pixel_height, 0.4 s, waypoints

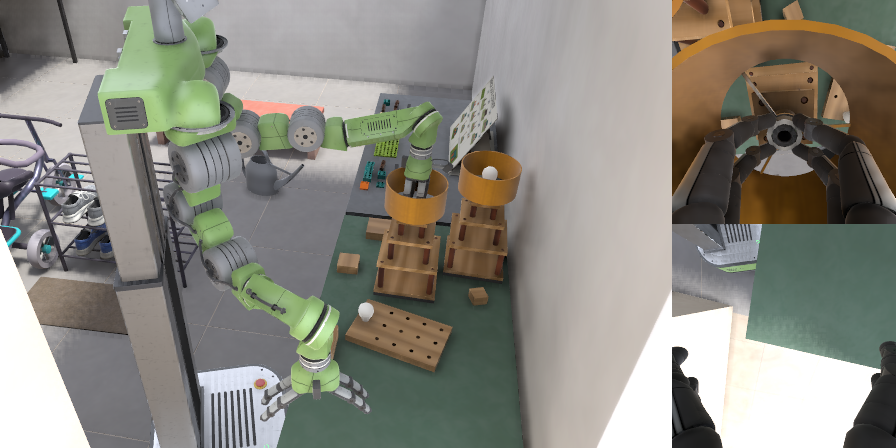R -31 1009 736, 0 100 0, 100 0 9, 126, tips 19 -101 127, 18 102 129, -18 102 129, -18 -102 129. L 236 927 1381, 0 100 0, -32 0 -95, 17, tips 20 16 145, 18 -17 146, -18 -16 146, -18 17 146. Base. Camera 1228, 1 59 81, 100 -1 0

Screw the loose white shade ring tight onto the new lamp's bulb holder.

R315409219t500500500i500500500m500500500r500500500 L414199301500512500502t500502500i500499500m500499500r500501500 B500500500
